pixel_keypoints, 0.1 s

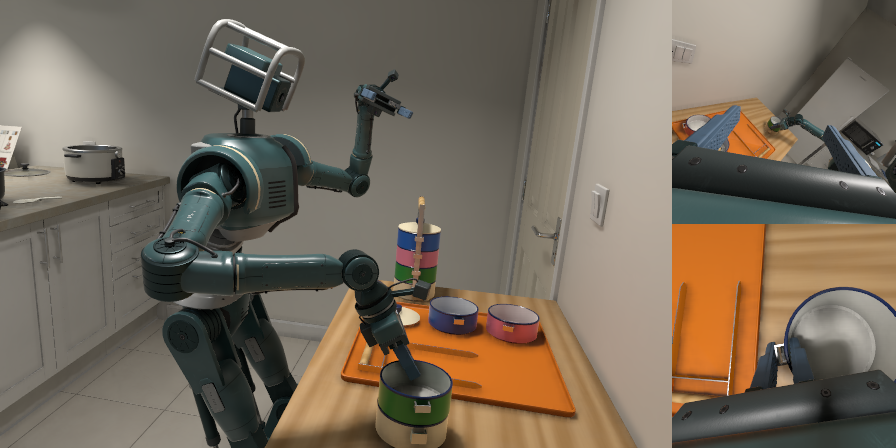R 133 255 905, 47 85 22, 3 24 -97, 17. L 150 -324 1395, 25 36 -90, -87 -33 -37, 110. Base. Camera 544, 5 -97 -24

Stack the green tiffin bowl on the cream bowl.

R543632501573710492574719510 L539313500 B500500500
